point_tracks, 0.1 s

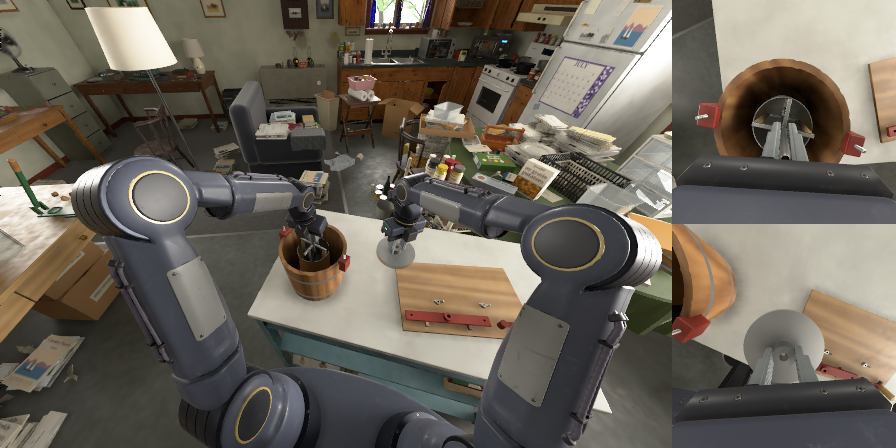R 189 73 695, 0 70 71, 94 -25 24, 29. L -75 45 734, 10 52 85, 92 28 -27, 10. Base. Camera 791, 0 -70 -71
0: (404.3, 218.9, 0.609)
1: (388.9, 248.7, 0.689)
2: (402.7, 244.4, 0.700)
10: (304.3, 216.7, 0.632)
11: (316.1, 238.0, 0.730)
12: (308.0, 235.3, 0.738)
base: (0.000, 0.000, 0.000)

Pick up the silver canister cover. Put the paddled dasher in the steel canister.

0: (404.3, 218.8, 0.609)
1: (393.0, 247.4, 0.692)
2: (398.7, 245.6, 0.697)
10: (305.2, 223.8, 0.652)
11: (315.3, 243.2, 0.751)
12: (310.0, 241.3, 0.756)
